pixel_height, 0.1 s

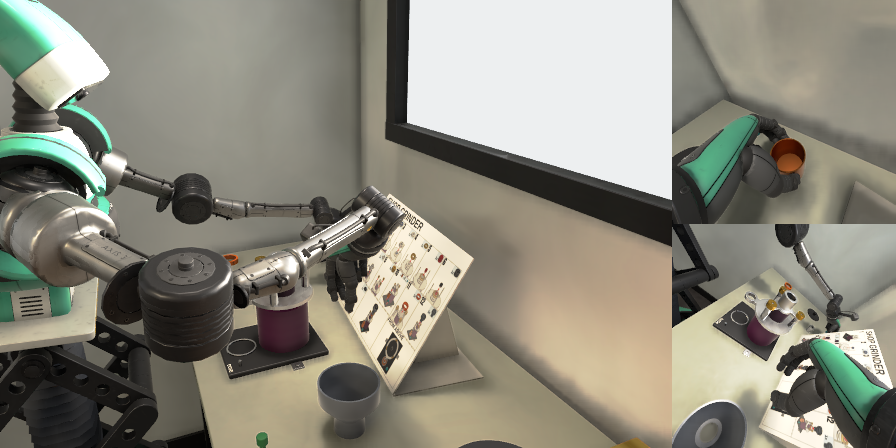R 3 449 824, 0 100 0, -38 0 93, 30, tips 15 24 124, 24 69 125, 6 70 125, -10 40 66, -22 39 59. L 89 601 1349, 47 87 -16, -32 0 -95, 48, tips 16 -15 124, 24 -77 125, 7 -78 125, -10 -43 56, -22 -41 51. Base. Camera 651, -1 35 94, 100 2 0

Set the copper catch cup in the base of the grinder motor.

R343298201500500500499t500500500i500500500m500500500r500500500l500500500 L371253059499500499485t501478496i499512498m500511497r500500500l500500500 B500500500
